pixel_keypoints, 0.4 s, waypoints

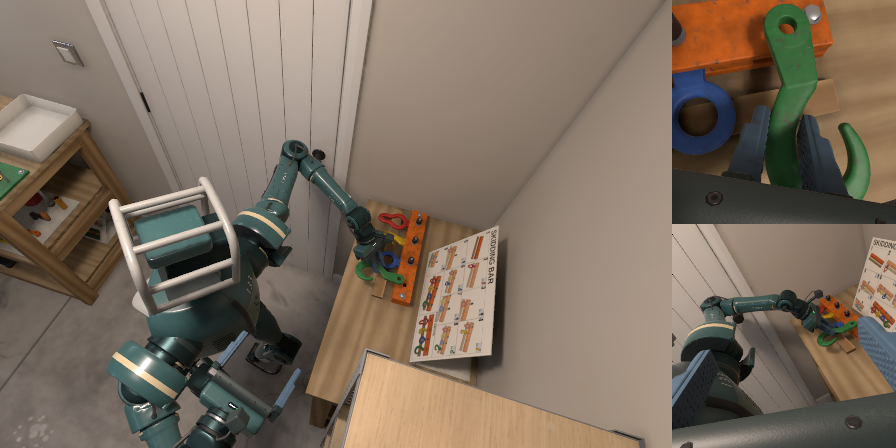R -125 245 692, 45 -58 68, 83 55 -8, 110. L 145 144 1281, 35 78 52, -65 60 -46, 23. Base. Camera 2063, 7 -56 -83

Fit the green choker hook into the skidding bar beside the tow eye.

R390787500 L520527540529568542533562533 B500500500
